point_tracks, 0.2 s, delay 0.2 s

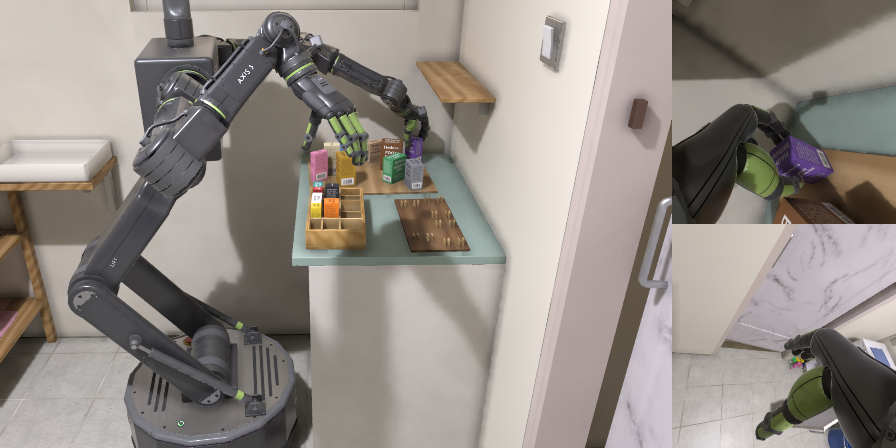R -4 -135 1075, 0 90 45, 87 22 -44, 96, tips 15 -12 123, 21 106 124, 4 106 125, -13 107 122, -28 104 102. L 256 -274 1916, -1 77 63, -74 42 -53, 49, tips 15 -15 125, 24 -79 126, 6 -78 125, -10 -40 66, -22 -39 60. Base. Camera 708, 0 -89 -45
0: (333.3, 83.5, 1.022)
1: (306.1, 144.1, 1.101)
2: (361.3, 154.8, 1.050)
3: (0.015, -0.012, 0.123)
4: (0.021, 0.106, 0.124)
5: (0.004, 0.106, 0.125)
6: (-0.013, 0.107, 0.122)
7: (-0.028, 0.104, 0.102)
10: (417.3, 105.8, 1.840)
11: (406.6, 142.6, 1.898)
12: (420.7, 135.3, 1.935)
13: (0.015, -0.015, 0.125)
14: (0.024, -0.079, 0.126)
15: (0.006, -0.078, 0.125)
16: (-0.010, -0.040, 0.066)
17: (-0.022, -0.039, 0.060)
base: (0.000, 0.000, 0.000)

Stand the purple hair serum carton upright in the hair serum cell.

0: (333.4, 83.6, 1.022)
1: (306.2, 144.2, 1.101)
2: (361.4, 154.8, 1.050)
10: (417.4, 105.8, 1.840)
11: (408.4, 141.7, 1.903)
12: (419.0, 136.2, 1.930)
13: (0.016, -0.024, 0.125)
14: (0.021, -0.070, 0.126)
15: (0.004, -0.071, 0.125)
16: (-0.010, -0.040, 0.067)
17: (-0.021, -0.039, 0.060)
